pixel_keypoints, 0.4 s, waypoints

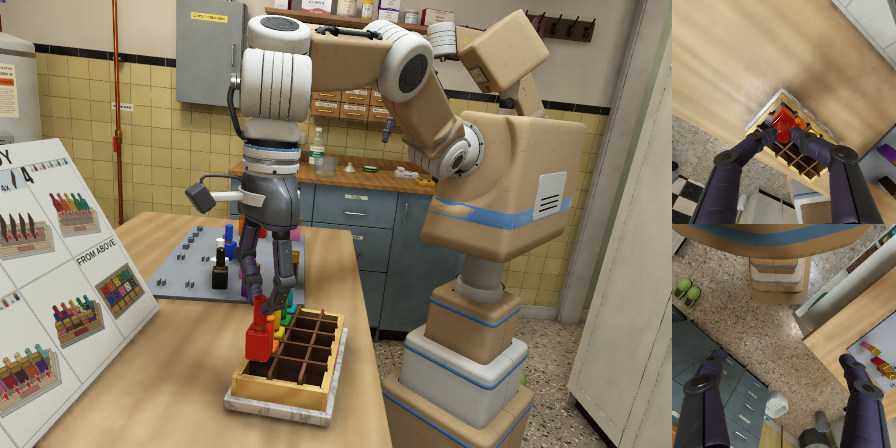R 181 -237 1203, -10 96 27, -68 13 -72, 126, tips 0 -74 146, 0 74 147. L -85 87 503, -11 96 27, -62 -28 74, 10, tips 0 13 145, 0 -13 145. Base. Camera 1223, 10 -96 -27

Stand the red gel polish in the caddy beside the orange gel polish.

R570303500579371500548370500 L432464502421609494430619508t500486494i500521489 B500500500
